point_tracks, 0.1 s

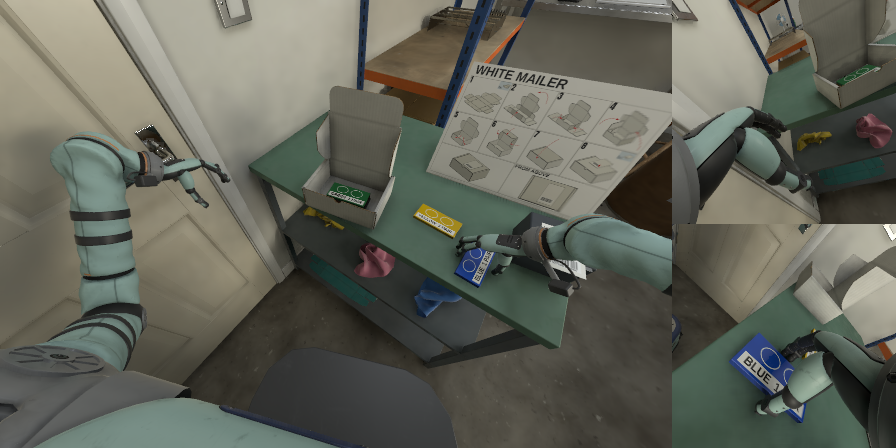R 333 89 529, 2 59 81, -77 -50 39, 69, tips 12 -2 105, 18 80 105, 3 81 105. L -291 -80 537, 37 58 72, -33 81 -48, 68, tips 12 1 104, 18 -80 106, 3 -80 105. Base. Camera 501, -3 -59 -81
0: (506.6, 232.3, 0.432)
1: (496.2, 271.7, 0.511)
2: (457.6, 250.2, 0.546)
3: (0.012, -0.002, 0.105)
4: (0.018, 0.080, 0.105)
5: (0.003, 0.081, 0.105)
10: (168.3, 148.5, 0.451)
11: (202.4, 203.8, 0.516)
12: (224.3, 176.7, 0.559)
13: (0.012, 0.001, 0.104)
14: (0.018, -0.080, 0.106)
15: (0.003, -0.080, 0.105)
base: (0.000, 0.000, 0.000)

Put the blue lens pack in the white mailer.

0: (506.3, 232.3, 0.432)
1: (491.2, 268.9, 0.516)
2: (462.1, 252.8, 0.542)
3: (0.012, 0.010, 0.105)
4: (0.018, 0.068, 0.105)
5: (0.003, 0.068, 0.105)
10: (168.3, 148.4, 0.451)
11: (202.4, 203.8, 0.516)
12: (224.3, 176.6, 0.559)
13: (0.012, 0.002, 0.105)
14: (0.018, -0.081, 0.105)
